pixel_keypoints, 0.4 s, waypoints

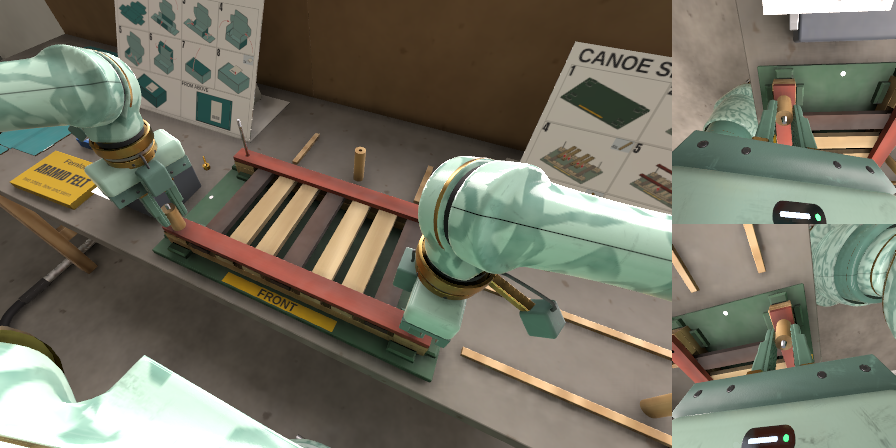R 107 119 399, -1 61 79, -43 71 -56, 20. L -265 -18 505, 1 62 78, 64 -61 47, 20. Base. Head 25 52. Camera 1295, 0 -62 -79

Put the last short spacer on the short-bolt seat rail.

R609569506588611515576668494 L298392499350467507320496493 B500500500
